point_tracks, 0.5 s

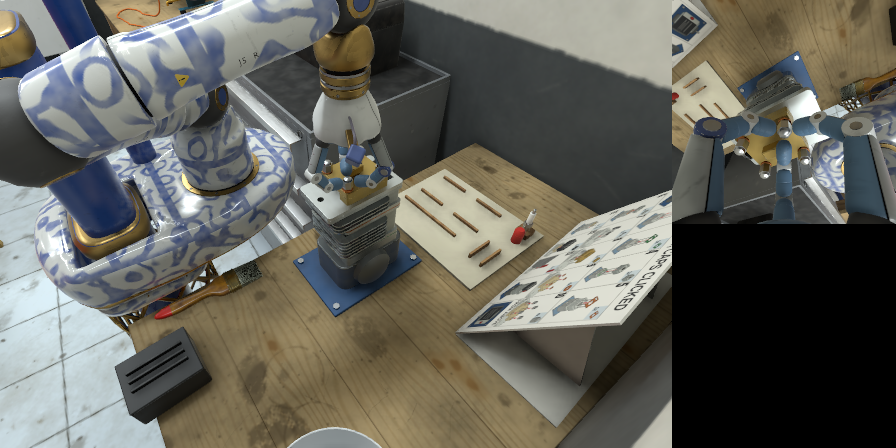R 18 -64 549, 5 67 74, -91 -28 31, 21, tips 0 -18 132, 16 9 133, -16 9 133. Base. Camera 622, -4 -68 -73
0: (345.0, 109.0, 0.461)
1: (359.6, 184.2, 0.543)
2: (334.8, 177.6, 0.556)
3: (0.000, -0.018, 0.132)
4: (0.016, 0.009, 0.133)
5: (-0.016, 0.009, 0.133)
base: (0.000, 0.000, 0.000)

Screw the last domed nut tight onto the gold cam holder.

0: (345.3, 108.5, 0.460)
1: (356.5, 183.1, 0.544)
2: (337.9, 177.8, 0.554)
3: (0.000, -0.013, 0.132)
4: (0.011, 0.006, 0.132)
5: (-0.012, 0.007, 0.133)
